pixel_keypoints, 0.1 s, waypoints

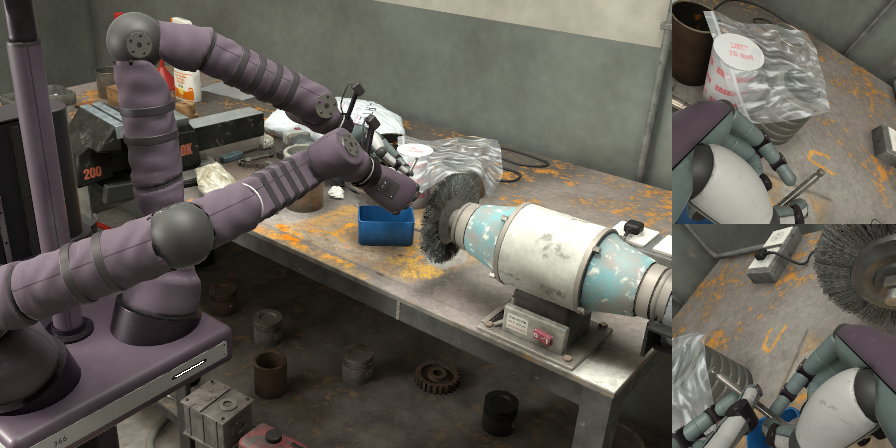R 135 -71 1594, 16 8 98, 86 48 -18, 0, tips 15 32 139, 15 49 141, 7 36 69, -9 35 61, -22 34 54. L 146 -109 1594, 73 66 -18, -29 7 -95, 3, tips 15 -28 139, 15 -57 141, 7 -35 80, -9 -33 69, -22 -32 63. Camera 1677, 2 -90 -44

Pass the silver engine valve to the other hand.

R559436500t501506498i501493497m500500501r500500500l500500501 L526365500568420502570420498t500495500i500506500m500499499r500500499l500499499
